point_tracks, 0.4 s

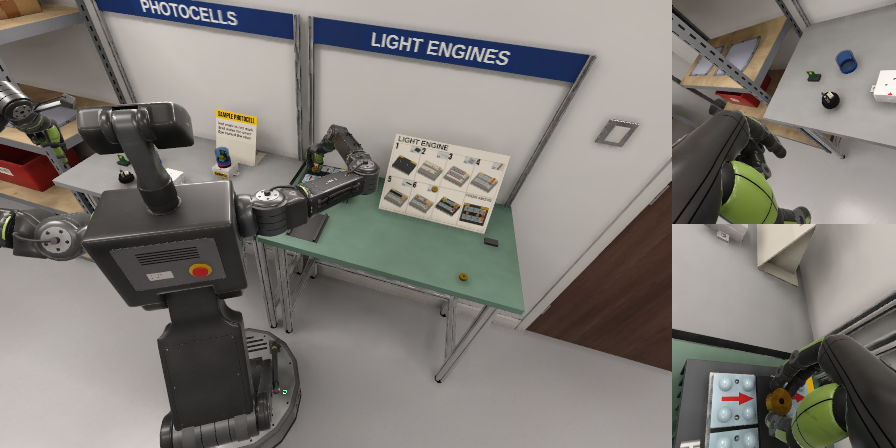R -88 -236 1352, -5 71 70, -71 -51 47, 20, tips 14 31 124, 24 65 126, 6 66 125, -10 41 62, -21 39 56. L -778 -203 911, -5 71 70, 53 61 -59, 36, tips 15 -12 124, 15 -82 125, 6 -43 74, -10 -40 66, -22 -39 59. Base. Camera 870, 5 -71 -70
0: (314.2, 142.1, 1.268)
1: (317.4, 169.3, 1.343)
2: (311.0, 165.3, 1.362)
3: (0.014, 0.031, 0.124)
4: (0.024, 0.065, 0.126)
5: (0.006, 0.066, 0.125)
6: (-0.010, 0.041, 0.062)
7: (-0.021, 0.039, 0.056)
10: (37.2, 111.9, 0.827)
11: (62.9, 156.9, 0.894)
12: (62.4, 147.5, 0.927)
13: (0.015, -0.012, 0.124)
14: (0.015, -0.082, 0.125)
15: (0.006, -0.043, 0.074)
16: (-0.010, -0.040, 0.066)
17: (-0.022, -0.039, 0.059)
base: (0.000, 0.000, 0.000)

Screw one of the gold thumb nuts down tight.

0: (314.0, 142.2, 1.268)
1: (314.3, 169.0, 1.344)
2: (313.5, 165.7, 1.361)
3: (0.016, 0.042, 0.121)
4: (0.023, 0.056, 0.124)
5: (0.006, 0.059, 0.123)
6: (-0.010, 0.040, 0.059)
7: (-0.021, 0.039, 0.054)
10: (37.4, 111.8, 0.828)
11: (63.0, 156.8, 0.895)
12: (62.6, 147.3, 0.928)
14: (0.015, -0.081, 0.125)
15: (0.006, -0.044, 0.074)
17: (-0.021, -0.039, 0.060)
